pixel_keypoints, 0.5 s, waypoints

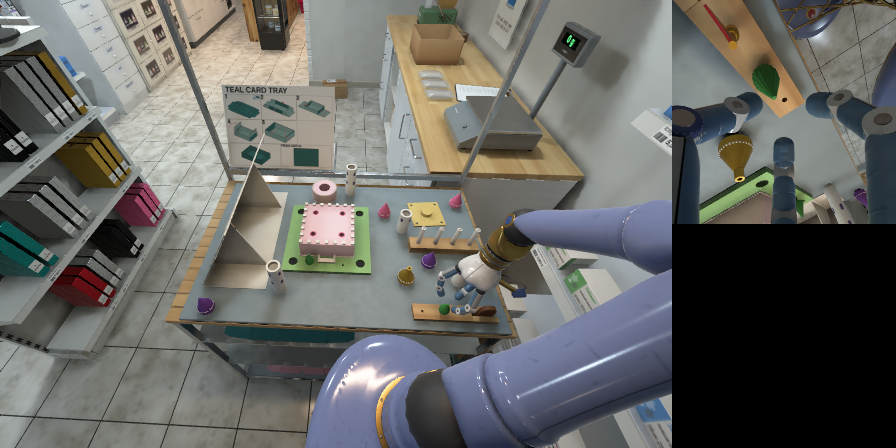R 296 189 684, -30 73 62, -83 11 -54, 38, tips 0 -27 147, 23 14 146, -24 14 147. Base. Camera 757, 0 -64 -77

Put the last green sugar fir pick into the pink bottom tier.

R636582570615618561602627564t500500500i500500500m499500500
